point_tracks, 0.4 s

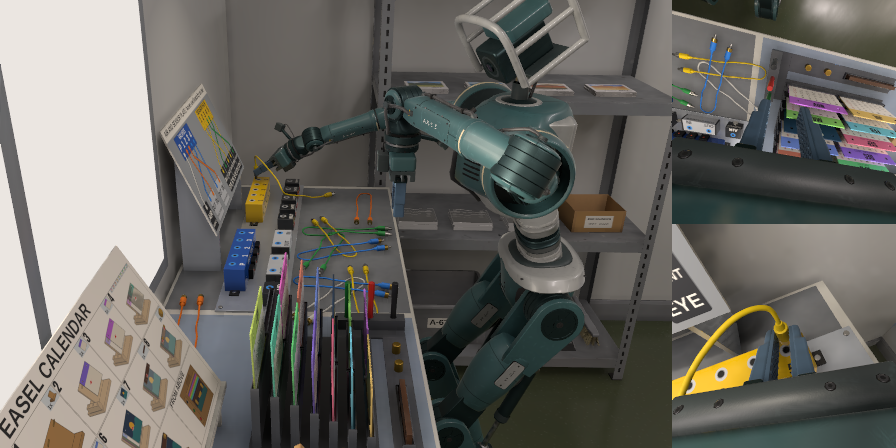R -243 -170 2099, -83 42 36, 18 -40 90, 14. L 123 -34 1315, -2 91 41, -1 41 -91, 32. Base. Camera 807, 2 -91 -41
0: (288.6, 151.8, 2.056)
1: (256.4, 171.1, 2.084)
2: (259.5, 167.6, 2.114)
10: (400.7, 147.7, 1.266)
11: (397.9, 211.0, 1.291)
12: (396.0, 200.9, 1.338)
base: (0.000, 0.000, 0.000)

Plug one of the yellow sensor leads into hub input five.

0: (290.3, 153.0, 2.060)
1: (258.8, 172.2, 2.092)
2: (261.2, 169.4, 2.116)
10: (400.3, 147.7, 1.266)
11: (397.6, 210.9, 1.292)
12: (395.7, 200.8, 1.339)
